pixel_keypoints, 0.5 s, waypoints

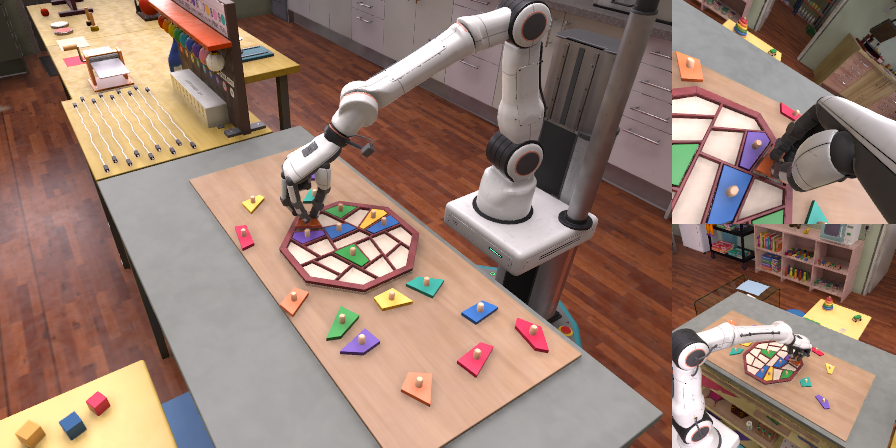R -67 -29 1264, 2 79 61, -96 18 -20, 1, tips 22 55 177, 34 76 179, 9 78 178, -14 59 86, -30 57 78. Base. Camera 797, -1 -80 -60

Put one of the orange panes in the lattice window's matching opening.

R471425506475486505470487506t500505498i500497499m500497498r500499499l501500501 B500500500
